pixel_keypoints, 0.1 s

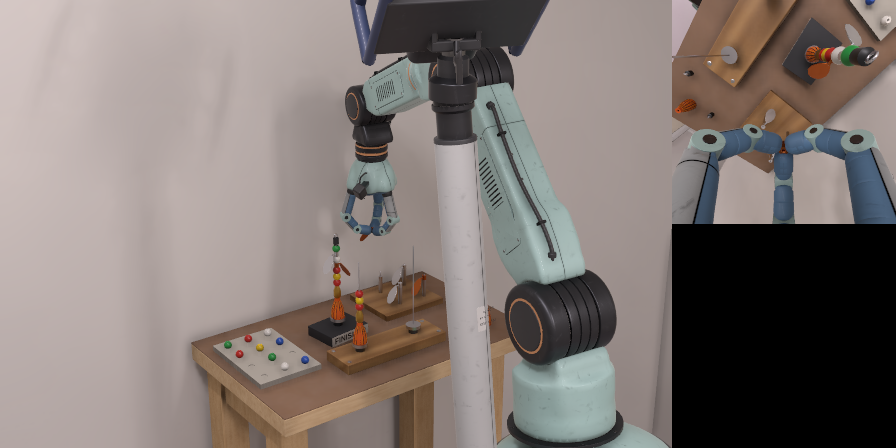R 69 18 2041, 2 93 37, -70 -24 67, 5, tips 0 -11 132, 9 5 132, -9 5 132. Base. Camera 937, -2 -93 -36

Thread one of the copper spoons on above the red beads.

R534420492537513492531509491t500502499i496499497m503498498
